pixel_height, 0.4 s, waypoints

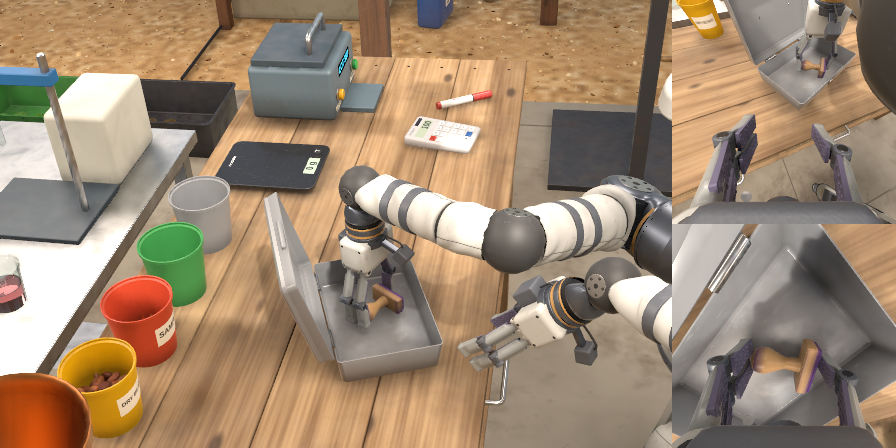R -17 1021 1164, 3 100 -3, 61 0 79, 77. L 145 900 938, -58 71 40, 57 0 82, 70. Camera 1047, -5 59 81, 100 8 0

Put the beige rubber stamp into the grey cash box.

R372301026500501500520 L488336147500500500500
